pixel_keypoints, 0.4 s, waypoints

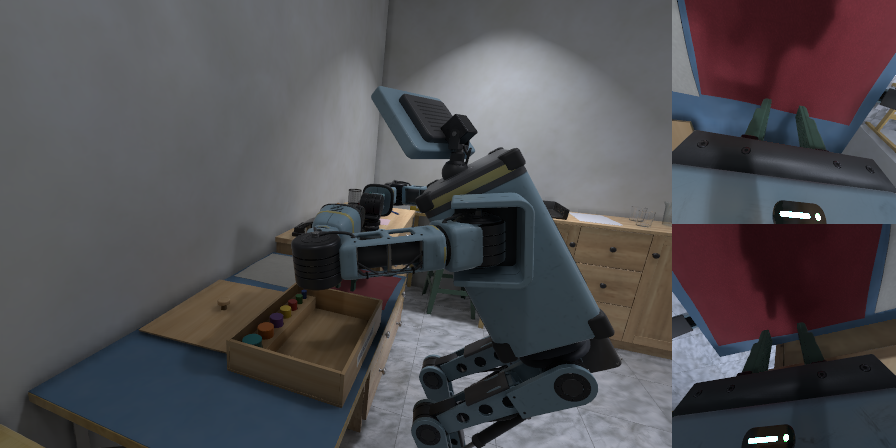R 109 132 1180, -6 97 25, -93 -15 34, 36. L 29 181 992, -5 97 26, 93 14 -35, 36. Base. Camera 462, 5 -97 -25

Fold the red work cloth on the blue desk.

R531518507536568507521563507 L511546507517605507500599507 B500500500
